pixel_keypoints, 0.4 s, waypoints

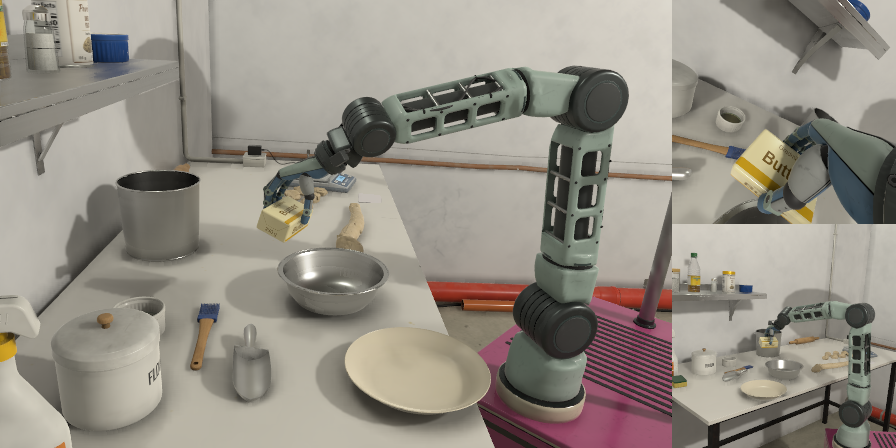R -92 -22 1010, -25 94 23, -93 -30 22, 58, tips 12 3 105, 17 73 106, 3 73 106, -11 72 102, -24 72 92. Camera 1392, 5 -94 -34

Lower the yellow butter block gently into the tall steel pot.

R421352573410444581387422582t500528497i500484499m500492499r500496500
